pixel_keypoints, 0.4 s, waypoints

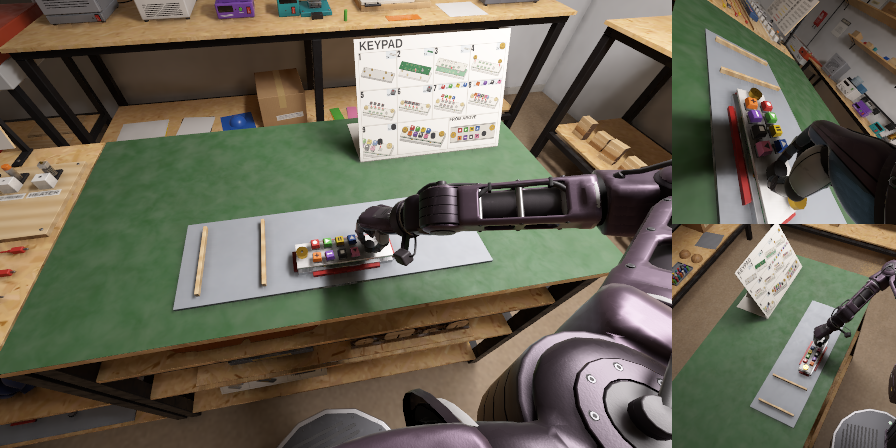R 68 41 607, -3 60 80, -77 -53 36, 8, tips 13 24 105, 13 53 106, 5 37 58, -8 33 52, -17 33 48. Base. Head -24 52. Camera 554, 0 -62 -78

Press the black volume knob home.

R541470494536530497528523493t501511497i501490497m500500496r500500498l500500497 B500500500 E501500
